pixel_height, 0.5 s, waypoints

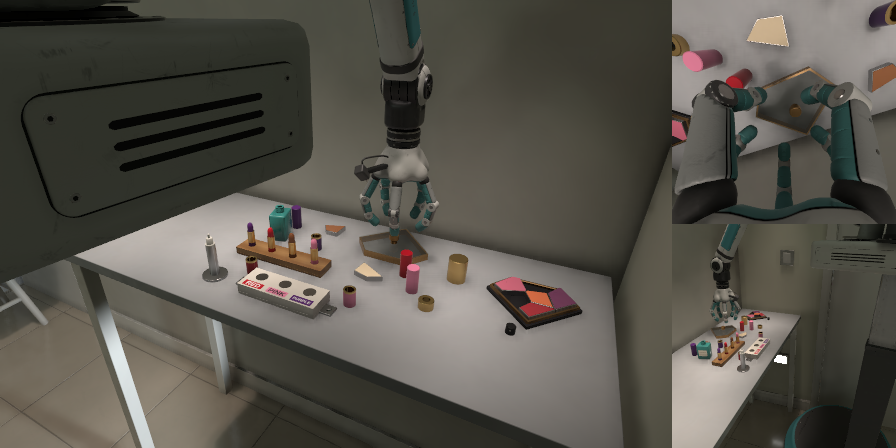R 118 371 740, 0 100 -1, 28 1 96, 73, tips 0 -45 146, 42 -14 146, 26 36 146, -26 36 146, -43 -14 147. Base. Camera 454, -1 46 89, 100 1 0

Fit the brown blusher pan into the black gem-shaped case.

R333204067501487500501t500500500i500500500m500500500r500500500l500499500 B500500500
